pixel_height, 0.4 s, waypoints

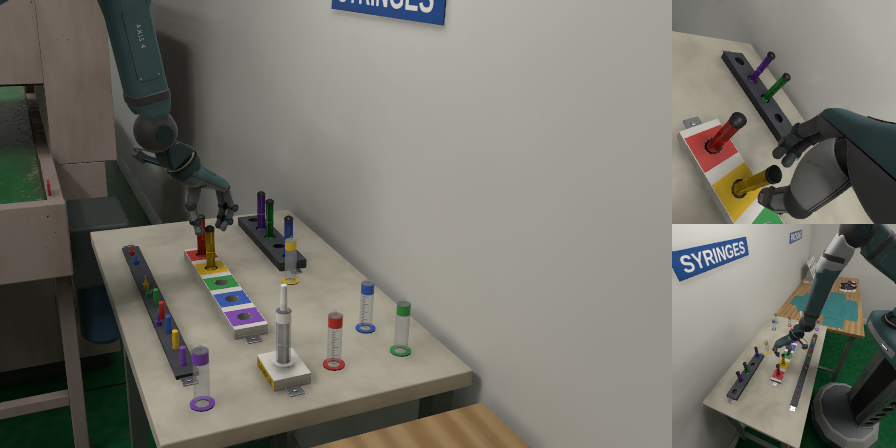R -233 485 1287, 2 100 -3, 74 0 67, 35, tips 16 20 124, 25 71 125, 8 71 125. Base. Camera 597, 1 34 94, 100 -3 0

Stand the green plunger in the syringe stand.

R221204145501498500501t499501500i499502500m499501500 B500500500
